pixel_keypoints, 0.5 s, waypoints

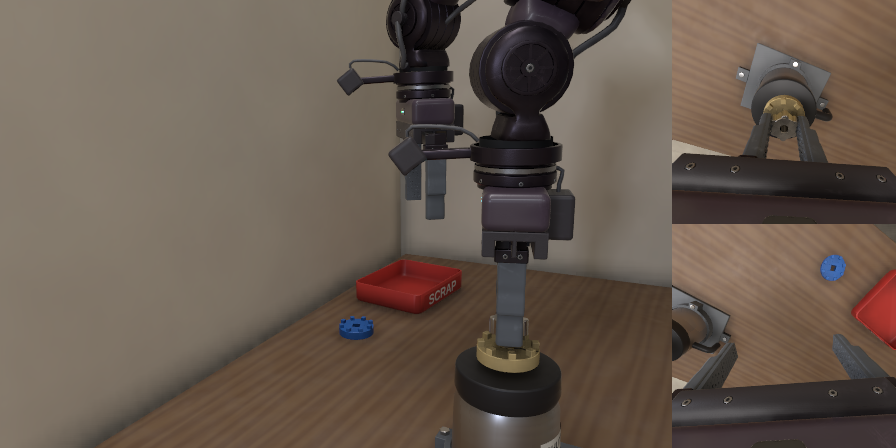R 107 -31 701, 4 97 23, -7 -22 97, 110. L 147 84 486, 4 97 23, 26 -23 94, 28. Base. Camera 358, -3 -97 -23

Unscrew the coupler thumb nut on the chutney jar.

R586313500 L675432499672620509669662487 B500500500
